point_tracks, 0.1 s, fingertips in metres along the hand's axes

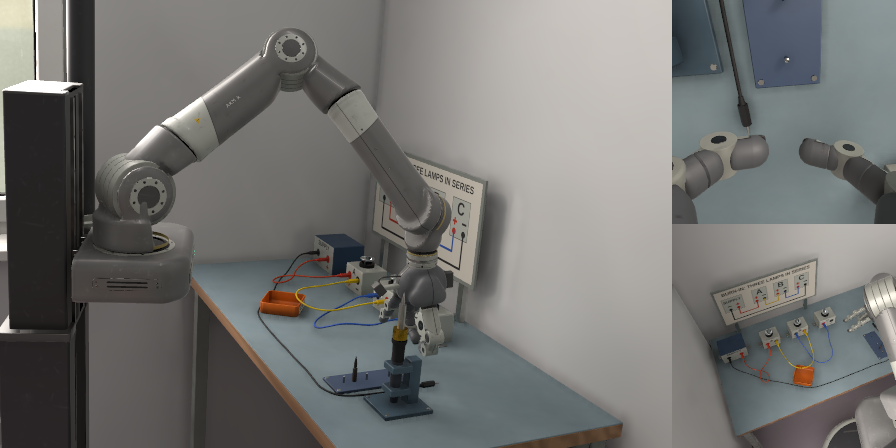R 167 243 1614, 1 95 32, -30 -30 91, 23, tips 0 -24 158, 30 124 157, 0 22 160, -30 124 157. Camera 1487, 7 -97 -24
0: (420.2, 289.2, 1.577)
1: (423.0, 349.6, 1.595)
2: (414.4, 340.1, 1.634)
3 thumb: (0.000, -0.024, 0.158)
4 index: (0.030, 0.124, 0.157)
5 middle: (0.000, 0.022, 0.160)
6 ring: (-0.030, 0.124, 0.157)

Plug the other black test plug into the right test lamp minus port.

0: (431.4, 300.8, 1.553)
1: (430.3, 363.0, 1.566)
2: (421.5, 353.4, 1.605)
3 thumb: (0.000, -0.025, 0.158)
4 index: (0.030, 0.123, 0.157)
